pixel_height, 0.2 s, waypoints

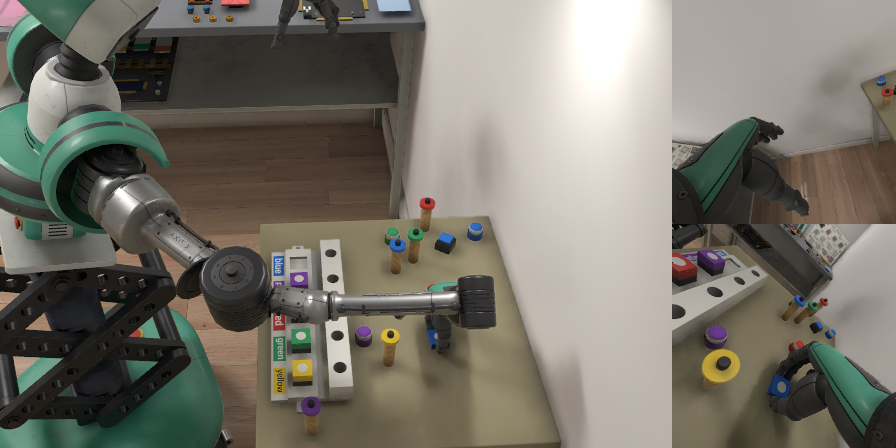R 174 945 771, 0 100 0, -7 0 100, 29, tips 15 22 125, 23 65 126, 6 66 125, -10 40 66, -22 39 60. L -52 673 1258, 0 100 0, -91 0 -42, 96, tips 15 12 123, 21 -106 124, 4 -106 125, -13 -107 122, -28 -104 102. Base. Camera 960, 1 67 74, 100 -1 0

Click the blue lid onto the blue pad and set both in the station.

R437330021501500500483t501515497i499493498m500495498r500500498l501500498 L305036287 B500500500
